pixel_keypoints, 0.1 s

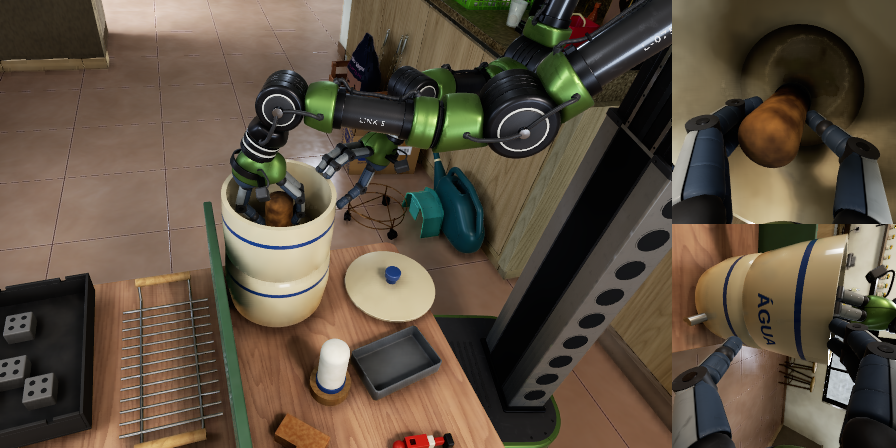R -1 -74 921, -74 65 -15, -27 -50 -82, 96, tips 0 -57 146, 12 56 146, -12 56 146. L -108 -13 865, 18 71 68, -98 21 5, 46, tips 0 32 146, 12 -31 147, -12 -31 147. Base. Camera 806, 10 -74 -67

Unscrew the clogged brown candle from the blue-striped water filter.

R542391508506470506491430521t500500500i500471499m500473500 L423419489428497492452480507t500488496i500508498m500509498 B500500500
